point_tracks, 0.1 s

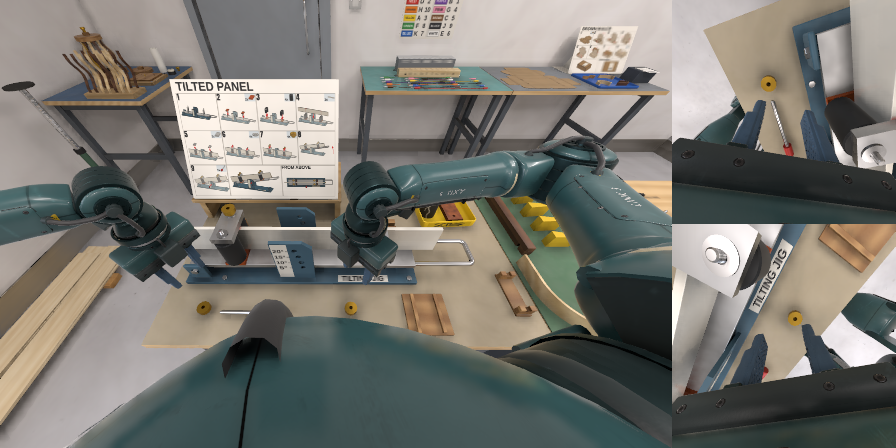R 44 93 455, -1 65 76, 69 55 -47, 43. L -304 98 457, -1 65 76, 50 -65 57, 43. Base. Head -15 49. Camera 546, 0 -66 -75
0: (362.4, 231.7, 0.365)
1: (345.7, 259.0, 0.470)
2: (368.4, 278.9, 0.441)
10: (149.1, 234.8, 0.366)
11: (198.9, 259.3, 0.475)
12: (171.6, 283.3, 0.439)
base: (0.000, 0.000, 0.000)
head: (-0.260, 0.851)

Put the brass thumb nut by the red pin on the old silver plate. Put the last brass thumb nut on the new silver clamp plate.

0: (359.3, 248.0, 0.377)
1: (340.0, 276.2, 0.475)
2: (368.7, 285.8, 0.461)
10: (153.0, 253.7, 0.381)
11: (199.0, 272.6, 0.491)
12: (175.3, 298.5, 0.453)
